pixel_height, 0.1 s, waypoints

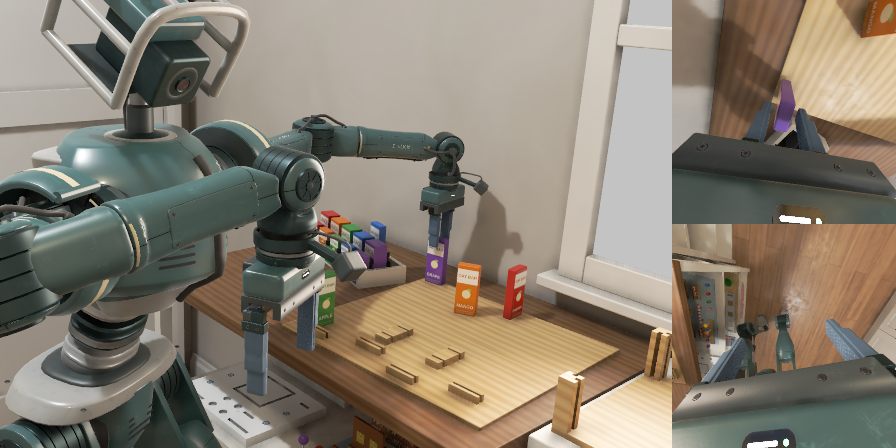R -41 404 799, 0 100 0, -39 0 -92, 110. L 255 535 1676, 0 100 0, -64 0 -77, 35. Base. Camera 647, 1 29 96, 100 -4 0

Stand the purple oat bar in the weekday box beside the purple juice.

L438238113500500500482 B500500500
